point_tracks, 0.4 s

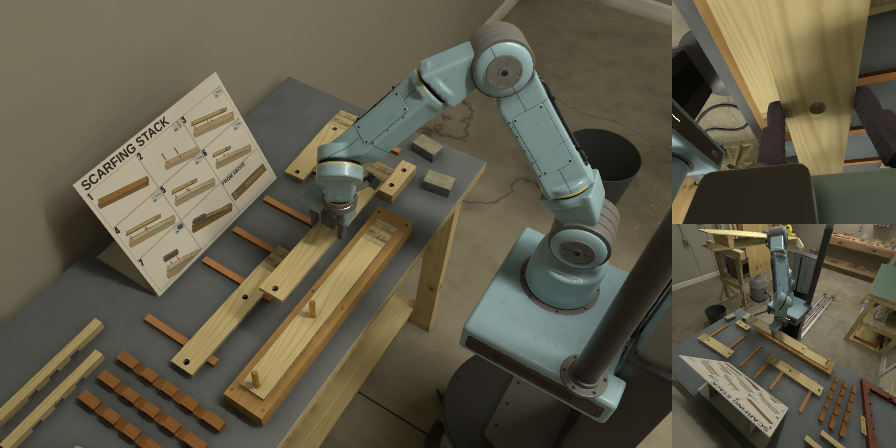R 7 16 1312, 0 64 77, -83 -43 35, 54. Base. Camera 1167, 0 -64 -77
0: (338.6, 191.2, 1.219)
1: (353.5, 238.8, 1.299)
2: (323.2, 223.0, 1.325)
base: (0.000, 0.000, 0.000)

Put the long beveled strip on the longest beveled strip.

0: (327.6, 233.1, 1.155)
1: (341.1, 279.0, 1.237)
2: (315.0, 264.6, 1.258)
